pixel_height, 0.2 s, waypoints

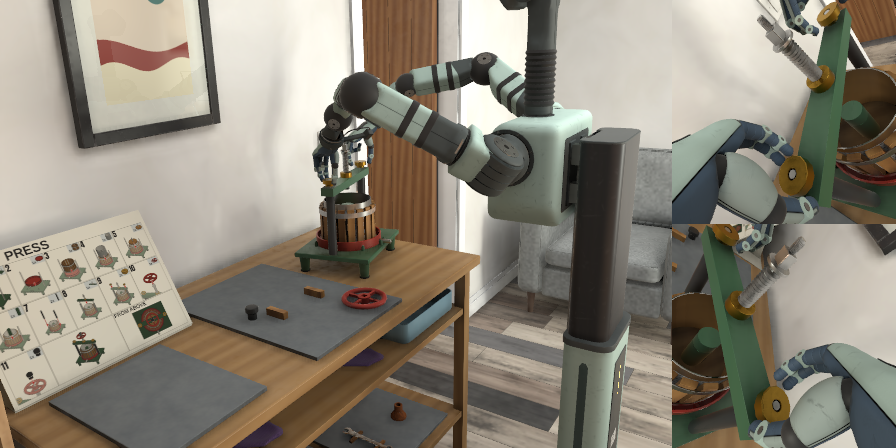R 54 369 1800, 2 100 0, -98 1 -20, 44, tips 13 12 104, 20 67 105, 5 68 105, -8 33 54. L -36 370 1585, 1 100 0, 46 -1 -89, 44, tips 12 -12 104, 20 -68 105, 5 -68 105, -9 -34 54. Base. Camera 643, -1 30 95, 100 5 0

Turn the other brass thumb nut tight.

R359160275499446501492t500505500i500495500m500495500r500500502 L328178274500447501492t500495501i500505501m500504501r501500502 B500500500
